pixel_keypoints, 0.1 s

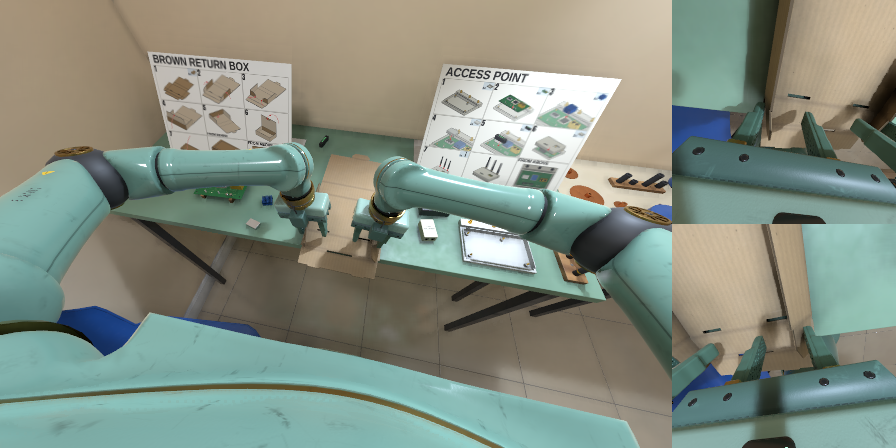R 79 39 555, -14 52 84, 97 25 1, 51. L -59 15 570, 13 57 81, 97 10 -23, 50. Base. Camera 1351, 0 -54 -84

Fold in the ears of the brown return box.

R549484506516515498540527509 L462463511491511498468508505 B500500500
